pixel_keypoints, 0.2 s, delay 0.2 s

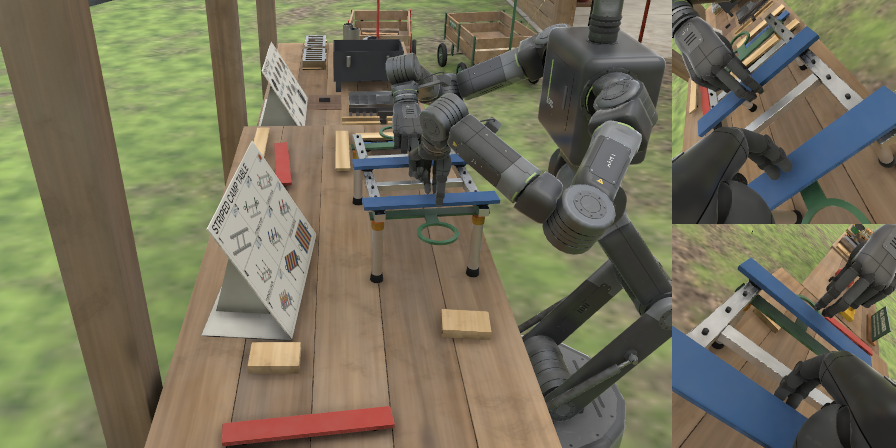R 192 -158 1648, 2 87 49, 8 49 -87, 45, tips 15 17 124, 23 76 125, 6 76 125, -10 43 56, -22 42 51. L 211 -65 1429, 2 91 41, 8 41 -91, 59, tips 15 -10 125, 24 -83 126, 7 -84 126, -10 -40 66, -21 -39 59. Base. Camera 1717, -1 -86 -51

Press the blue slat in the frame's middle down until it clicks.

R579319497573378503579399497t500493500i500507500m500507500r500497507l501498507 L600372500602465498594442502t500500500i500500500m500499500r500500500l500500500 B500500500
